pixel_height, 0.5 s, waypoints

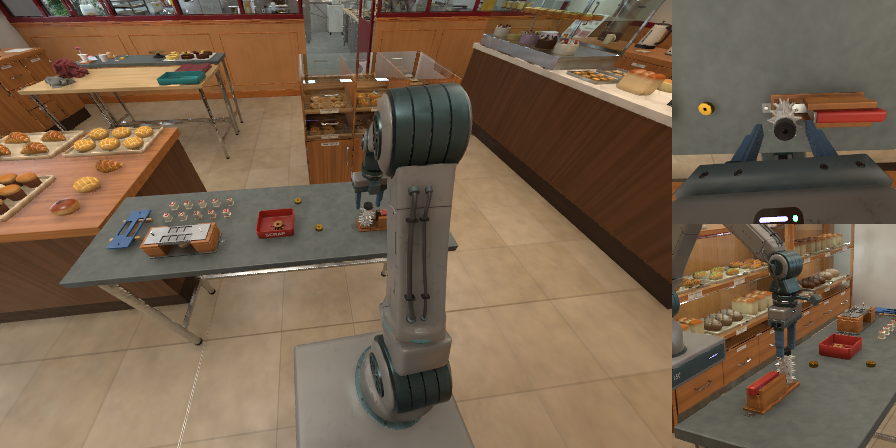R 110 524 568, 0 100 -1, 99 0 17, 60. Base. Camera 636, 0 74 67, 100 0 0

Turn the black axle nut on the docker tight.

R368198137500500500500 B500500500
